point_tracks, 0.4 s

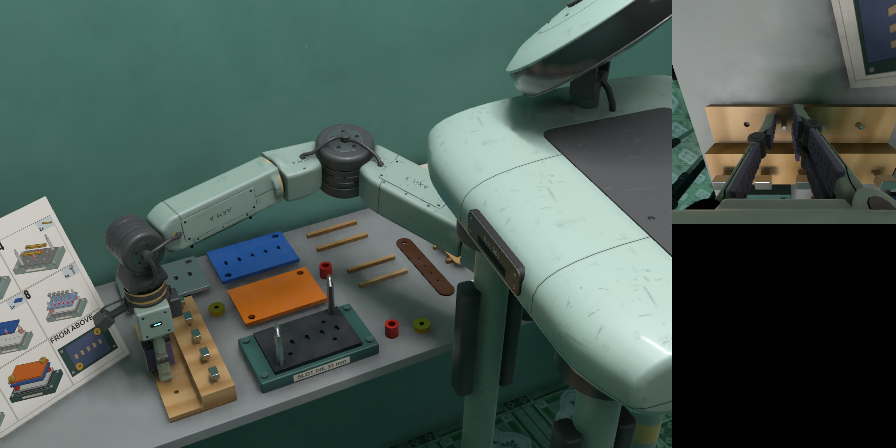R -284 230 1390, 5 82 57, -40 -50 76, 20. Base. Camera 1774, -5 -82 -57
0: (148.7, 307.7, 1.322)
1: (164.3, 371.6, 1.375)
2: (158.3, 356.2, 1.406)
base: (0.000, 0.000, 0.000)

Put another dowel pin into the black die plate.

0: (148.8, 307.5, 1.322)
1: (162.9, 367.6, 1.383)
2: (159.8, 359.9, 1.398)
